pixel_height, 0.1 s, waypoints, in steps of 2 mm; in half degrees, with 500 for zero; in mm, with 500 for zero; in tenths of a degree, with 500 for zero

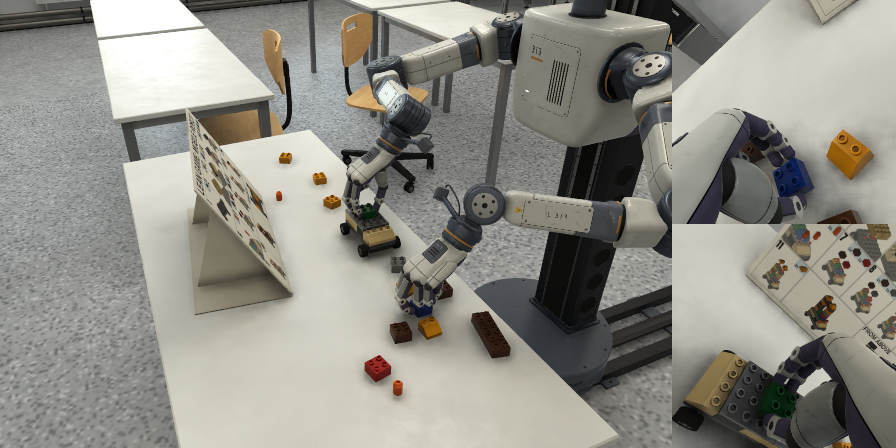R 54 616 1048, -1 100 -1, -92 -1 -40, 26, tips 15 26 124, 23 67 125, 6 67 125, -10 43 56, -22 42 51. L 143 673 792, 0 100 1, 91 0 41, 35, tips 15 -22 125, 24 -72 125, 7 -72 125, -10 -40 66, -22 -39 60. Base. Camera 1455, -1 53 85, 100 2 0

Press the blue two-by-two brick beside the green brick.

R366207419501500499487t500499500i500501500m500501500r500500500l501499501 L419301391500500500492t500495500i500505500m500505500r500500499l501500500 B499500500
